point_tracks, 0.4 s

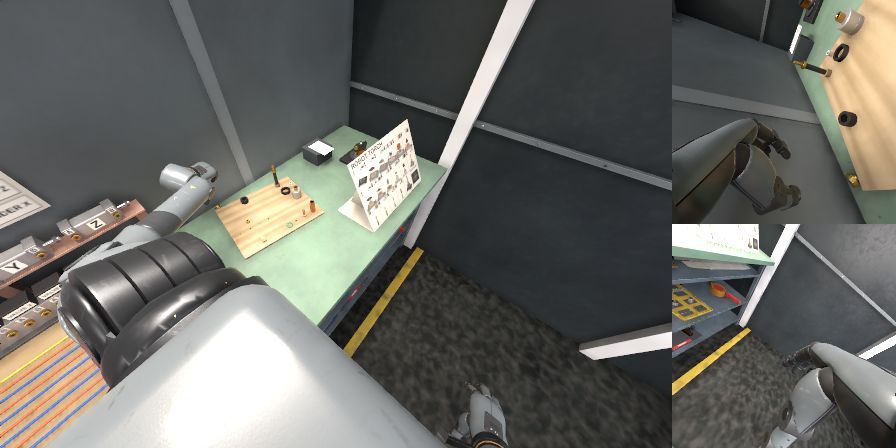R 307 453 546, 0 61 79, 64 -61 47, 96, tips 17 -13 122, 29 106 123, 6 107 125, -18 107 121. L -503 -158 868, -50 23 83, -41 78 -47, 23, tips 17 -19 124, 26 -74 125, 6 -44 75, -13 -41 67. Base. Head 40 52. Camera 1543, 0 -62 -78
0: (487.7, 411.7, 0.451)
1: (451.7, 434.1, 0.518)
2: (469.7, 386.5, 0.573)
3: (0.017, -0.013, 0.122)
4: (0.029, 0.106, 0.123)
5: (0.006, 0.107, 0.125)
6: (-0.018, 0.107, 0.121)
10: (206.0, 168.7, 0.768)
11: (201.4, 186.1, 0.858)
12: (208.9, 178.4, 0.878)
13: (0.017, -0.019, 0.124)
14: (0.026, -0.074, 0.125)
15: (0.006, -0.044, 0.075)
16: (-0.013, -0.041, 0.067)
base: (0.000, 0.000, 0.000)
head: (0.698, 0.900)

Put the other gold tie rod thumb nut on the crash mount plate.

0: (487.8, 412.1, 0.450)
1: (451.7, 434.4, 0.518)
2: (469.7, 386.8, 0.573)
4: (0.029, 0.106, 0.124)
10: (207.5, 170.2, 0.774)
11: (202.5, 186.9, 0.864)
12: (209.9, 179.1, 0.884)
13: (0.017, -0.020, 0.124)
14: (0.026, -0.073, 0.125)
16: (-0.013, -0.041, 0.066)
